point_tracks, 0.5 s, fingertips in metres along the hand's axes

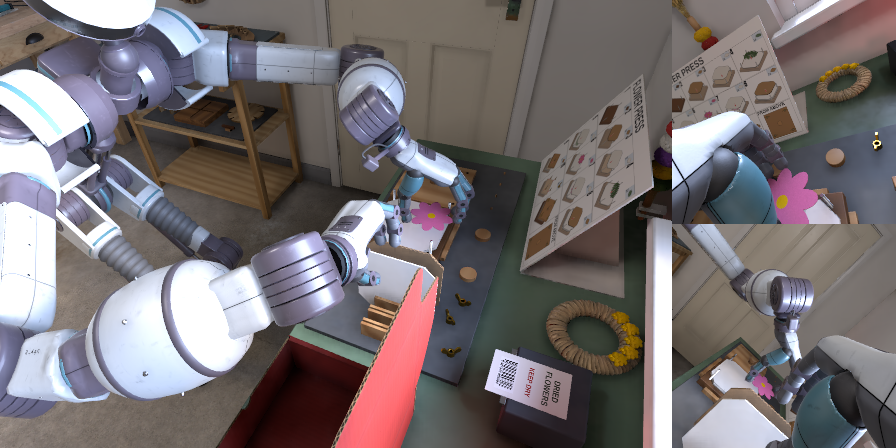R 67 52 722, 41 44 79, 30 -89 34, 46, tips 21 25 153, 30 91 155, 5 91 154. L 198 -21 941, 11 75 65, -99 4 13, 81, tips 21 -7 153, 30 -108 155, 6 -108 154. Base. Camera 740, -7 -74 -67
0: (347.2, 221.8, 0.627)
1: (371.6, 275.1, 0.711)
2: (382.6, 237.0, 0.733)
3 thumb: (0.021, 0.025, 0.153)
4 index: (0.030, 0.091, 0.155)
5 middle: (0.005, 0.091, 0.154)
10: (432.6, 164.4, 0.863)
11: (406.3, 213.9, 0.948)
12: (456.1, 211.9, 0.935)
13 thumb: (0.021, -0.007, 0.153)
14 index: (0.030, -0.108, 0.155)
15 middle: (0.006, -0.108, 0.154)
base: (0.000, 0.000, 0.000)

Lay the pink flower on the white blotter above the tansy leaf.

0: (347.1, 221.5, 0.627)
1: (371.5, 274.8, 0.711)
2: (382.5, 236.9, 0.733)
3 thumb: (0.022, 0.025, 0.153)
10: (411.6, 164.5, 0.918)
11: (388.7, 210.6, 1.004)
12: (433.8, 209.5, 0.992)
13 thumb: (0.021, -0.009, 0.153)
14 index: (0.030, -0.107, 0.155)
15 middle: (0.006, -0.106, 0.154)
